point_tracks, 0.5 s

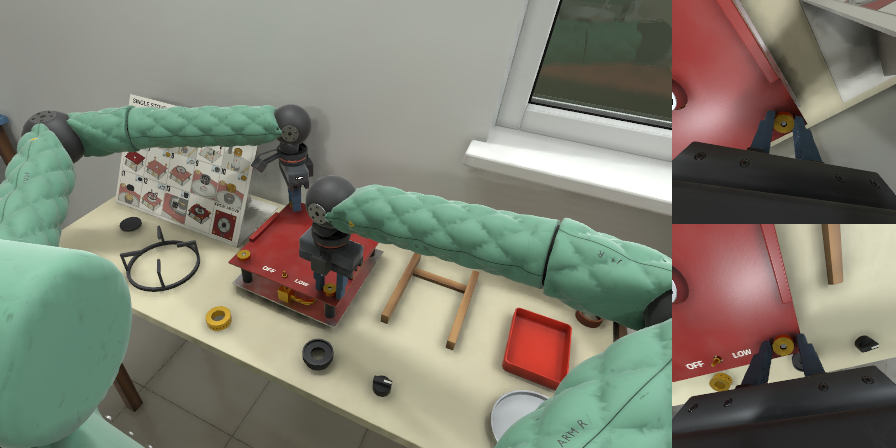R -11 125 845, -2 78 63, 86 33 -38, 36. L -102 -54 1065, -2 78 63, -32 -60 73, 26. Base. Camera 731, 2 -78 -63
0: (330.1, 240.6, 0.770)
1: (317.3, 281.1, 0.856)
2: (341.6, 292.0, 0.835)
10: (291.9, 159.3, 0.990)
11: (291.5, 196.3, 1.082)
12: (296.1, 206.8, 1.049)
base: (0.000, 0.000, 0.000)

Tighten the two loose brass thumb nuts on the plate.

0: (330.0, 240.7, 0.770)
1: (317.3, 292.3, 0.833)
2: (341.1, 281.0, 0.857)
10: (292.0, 159.1, 0.991)
11: (294.8, 194.2, 1.090)
12: (293.5, 208.6, 1.042)
